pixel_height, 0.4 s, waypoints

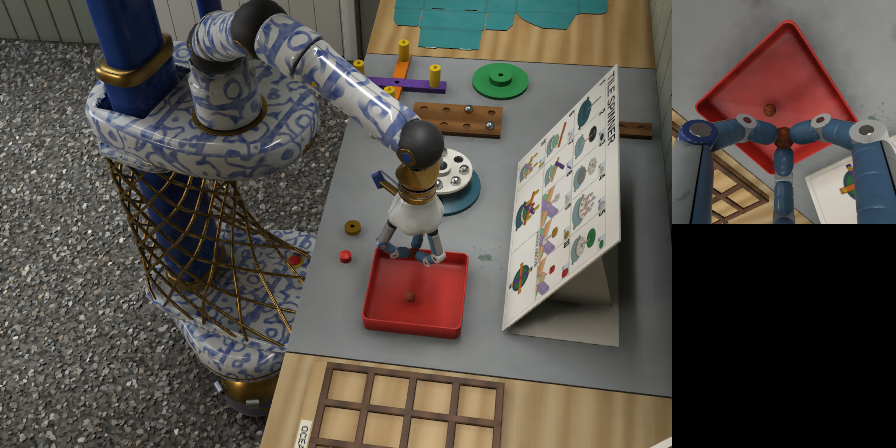R 52 1131 961, -4 100 0, 98 4 19, 14, tips 0 -15 132, 13 7 132, -13 8 132. Base. Camera 1228, -5 73 68, 100 7 0

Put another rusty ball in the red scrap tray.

R413280024500500497486t500505497i493496495m507496495 B500500500
